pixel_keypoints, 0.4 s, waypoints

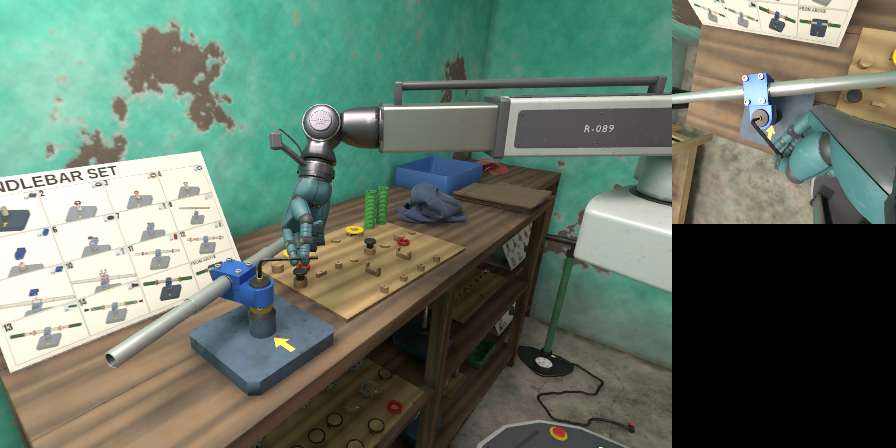R -55 50 637, 15 76 -63, -43 63 65, 1, tips 15 40 122, 24 60 122, 7 54 122, -8 29 64, -17 31 56. Base. Camera 433, 2 -93 -36

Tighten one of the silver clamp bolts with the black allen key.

R464471507469546508465554502t499514494i500496499m499492496r500500500l501500500
